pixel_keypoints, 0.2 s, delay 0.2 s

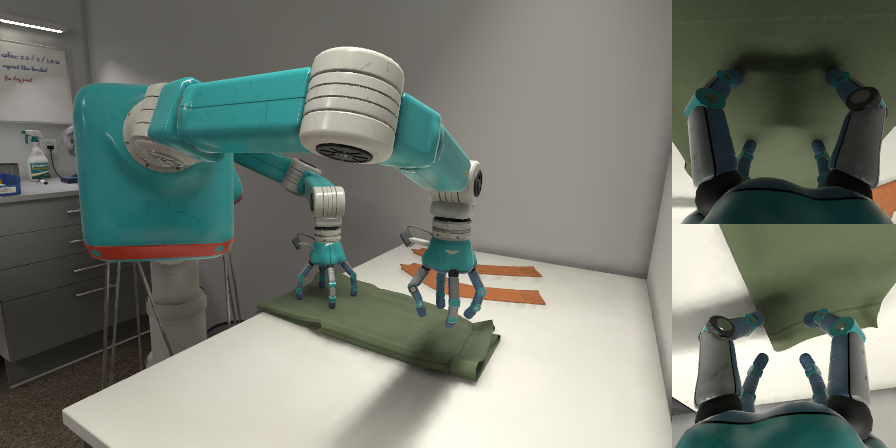R 181 143 693, -1 98 21, 100 2 -5, 60, tips 0 -37 123, 36 0 124, 0 37 123, -37 0 124. L -21 160 967, -1 98 20, -20 -20 96, 110, tips 0 62 123, 61 0 123, 0 -62 123, -62 0 123. Base. Camera 1177, 2 -98 -21

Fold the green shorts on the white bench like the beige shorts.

R613523500582626500634629500t500500500i500500500m500500500r500500500 L489528503484589503494619503t500501501i502500499m500501501r501500500 B500500500
